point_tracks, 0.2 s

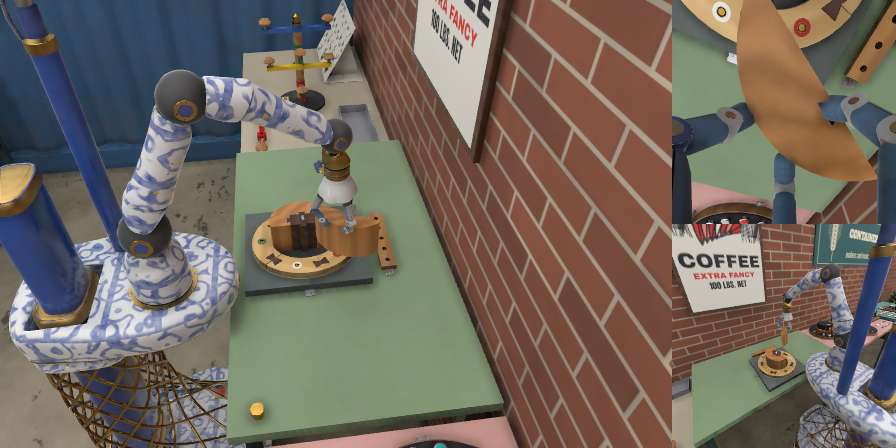R 8 -5 1259, 4 73 68, 100 -4 -1, 50, tips 0 -32 145, 35 18 146, -24 15 145. Base. Camera 1068, -2 -74 -67
0: (336.4, 183.1, 1.177)
1: (324.0, 221.6, 1.260)
2: (352.2, 220.6, 1.259)
3: (0.000, -0.032, 0.145)
4: (0.035, 0.018, 0.146)
5: (-0.024, 0.015, 0.145)
base: (0.000, 0.000, 0.000)

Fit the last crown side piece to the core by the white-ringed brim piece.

0: (320.0, 169.3, 1.188)
1: (311.3, 209.5, 1.267)
2: (332.9, 205.8, 1.275)
3: (0.001, -0.023, 0.142)
4: (0.013, 0.004, 0.138)
5: (-0.014, 0.017, 0.142)
